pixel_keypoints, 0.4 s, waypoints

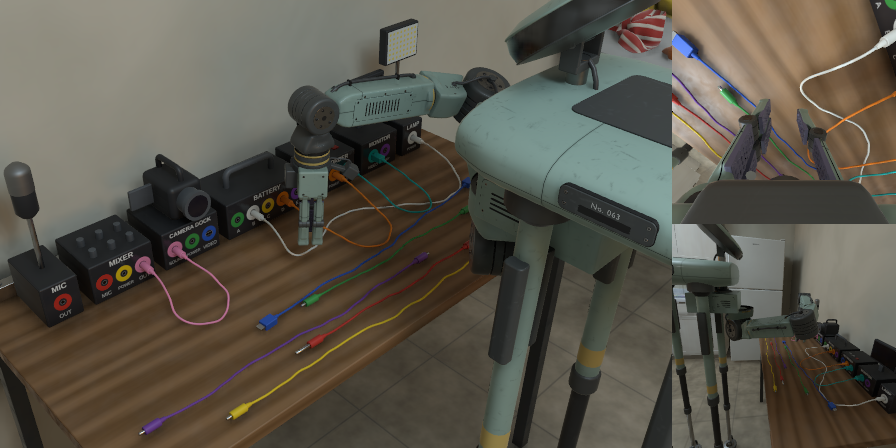R -50 10 1450, -5 83 55, -11 -55 83, 34. Base. Camera 905, 0 -83 -55

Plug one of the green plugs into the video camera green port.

R480486464486582465469559461 B500500500
